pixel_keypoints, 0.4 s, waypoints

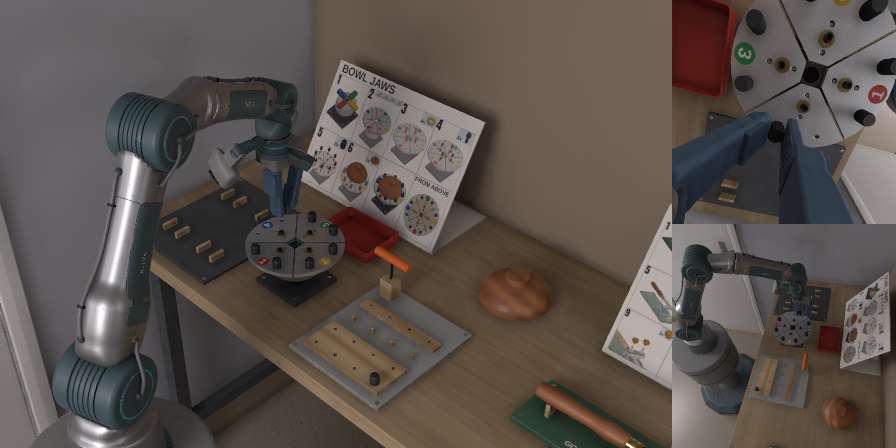R -116 -32 1866, 2 81 58, -72 41 -56, 16. Base. Camera 1202, -1 -81 -59

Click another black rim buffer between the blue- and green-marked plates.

R437404507444475505437481510 B500500500
